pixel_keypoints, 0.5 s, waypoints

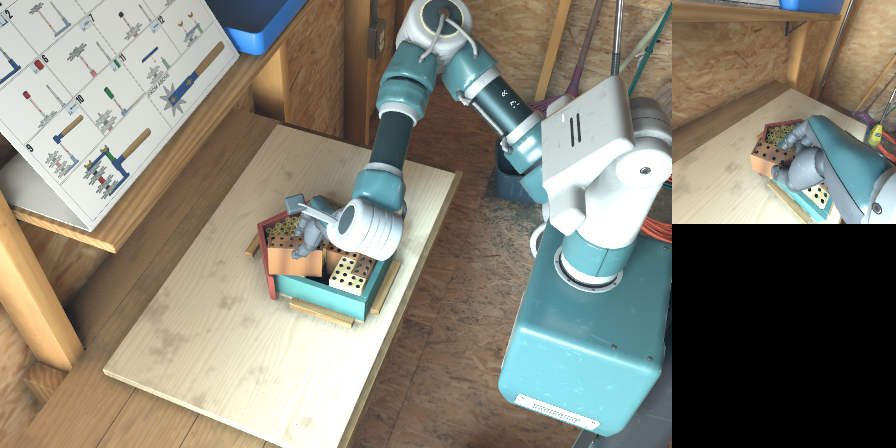R -60 32 1143, -49 56 67, 3 -75 66, 11, tips 16 30 124, 16 67 125, 7 45 63, -10 43 56, -22 42 51. Base. Camera 1077, -1 -66 -75

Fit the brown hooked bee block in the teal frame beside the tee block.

R505463505468521519473507511t504530488i504470488m500500500r500500500l501499501 B500500500
